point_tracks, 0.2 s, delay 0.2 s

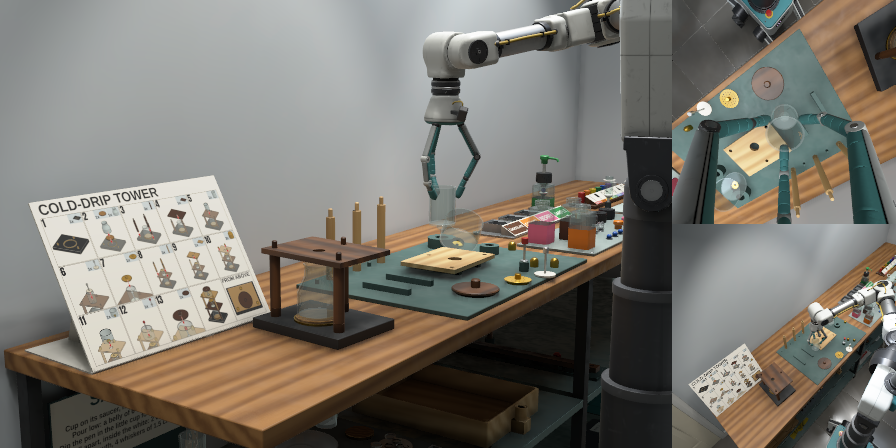R 225 -66 1956, 0 98 19, -98 -4 20, 49, tips 0 -29 199, 27 16 199, -28 17 199. Base. Camera 518, 0 -98 -19
0: (443.7, 134.1, 1.933)
1: (459.2, 192.0, 1.949)
2: (425.9, 191.0, 1.963)
3: (0.000, -0.029, 0.199)
4: (0.027, 0.016, 0.199)
5: (-0.028, 0.017, 0.199)
base: (0.000, 0.000, 0.000)

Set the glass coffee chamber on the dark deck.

0: (409.3, 127.3, 1.847)
1: (421.9, 187.9, 1.865)
2: (394.7, 187.0, 1.875)
3: (0.000, -0.011, 0.194)
4: (0.003, 0.003, 0.191)
5: (-0.004, 0.001, 0.191)
